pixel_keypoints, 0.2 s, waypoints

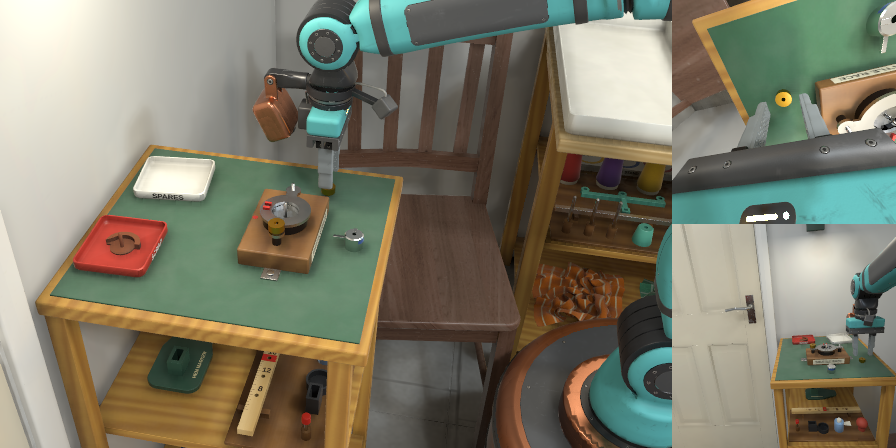R -11 -80 1156, -3 80 61, -19 59 -78, 40. Camera 1523, 3 -79 -61

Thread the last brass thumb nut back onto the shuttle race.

R494318502496406502488438502
